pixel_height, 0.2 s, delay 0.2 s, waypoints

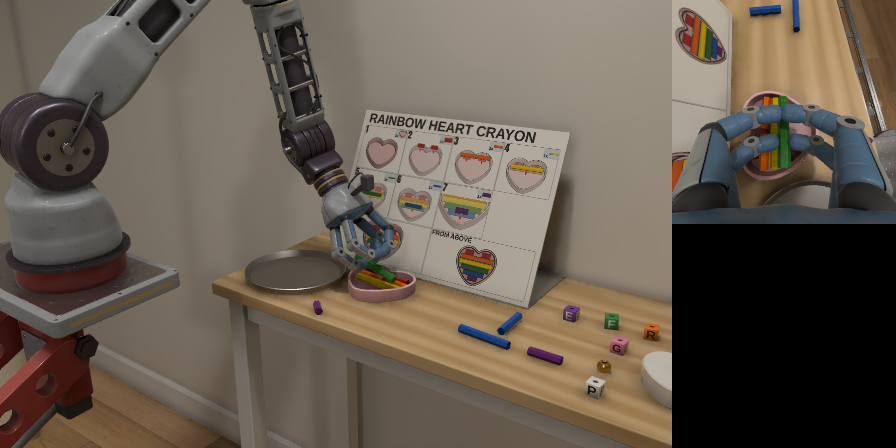R 58 477 1137, 46 77 -43, -68 0 -74, 0, tips 18 -8 130, 18 4 130, -18 12 131, -18 -13 130. Base. Camera 535, -1 33 94, 100 3 0

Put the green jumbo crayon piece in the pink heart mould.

R376264054500500500500t500502499i500498499m500497498r500503498 B500501500
